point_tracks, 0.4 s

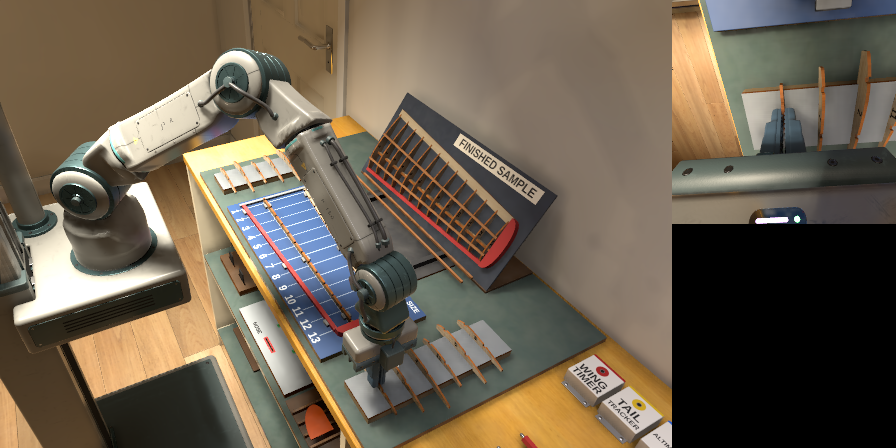R 67 256 898, -1 79 62, 88 -28 38, 2. Base. Camera 801, 2 -79 -62
0: (380.0, 328.3, 0.824)
1: (369.6, 378.8, 0.894)
2: (381.1, 373.6, 0.902)
base: (0.000, 0.000, 0.000)

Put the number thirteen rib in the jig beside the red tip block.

0: (380.6, 323.5, 0.818)
1: (370.7, 374.5, 0.888)
2: (381.0, 369.9, 0.895)
